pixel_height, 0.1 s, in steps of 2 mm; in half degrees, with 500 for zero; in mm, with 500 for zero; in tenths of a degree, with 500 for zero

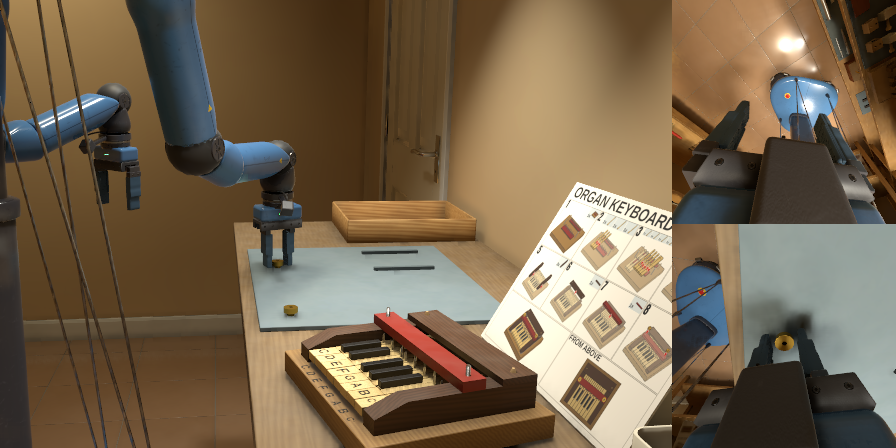R -118 425 1562, 0 100 0, 88 0 47, 37. L -481 315 1632, 0 100 0, 82 0 -58, 94. Base. Camera 1300, 0 21 98, 100 -2 0

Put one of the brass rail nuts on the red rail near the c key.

R277259438500500500463 L117200493 B500500500
